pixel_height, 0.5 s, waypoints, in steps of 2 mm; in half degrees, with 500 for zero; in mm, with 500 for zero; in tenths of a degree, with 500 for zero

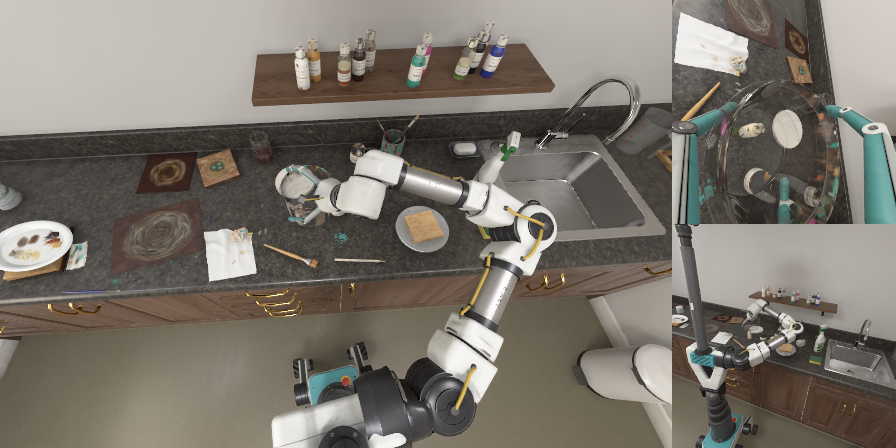R -99 653 465, -53 66 53, 38 -37 84, 152, tips 0 -84 200, 65 39 201, -75 44 199. Base. Camera 1775, 0 88 48, 100 0 0

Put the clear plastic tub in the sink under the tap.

R351201566500511500485t499516503i489492502m519483504 B500500500
